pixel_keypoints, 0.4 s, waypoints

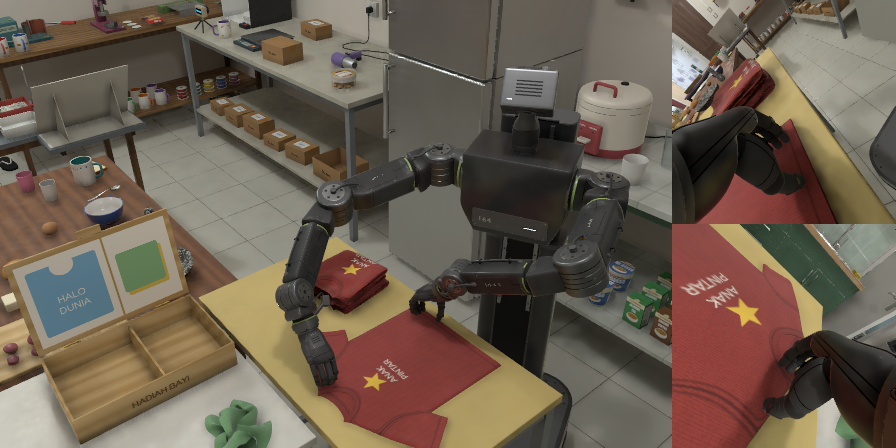R -26 353 1543, 5 85 53, 52 43 -74, 42, tips 12 12 105, 18 67 105, 3 67 105, -10 67 102, -23 69 92. L 247 235 1710, 5 85 53, 67 37 -65, 42, tips 12 -12 105, 18 -67 105, 3 -67 105, -10 -67 102, -23 -69 92. Base. Camera 1138, -4 -85 -53

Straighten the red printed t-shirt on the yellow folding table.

R485667505481711506496737503t500500500i500500500m500500500r500501500l500500500 L594581504603645503583627505t500500500i500500500m500500500r500499500l500500500 B500500500
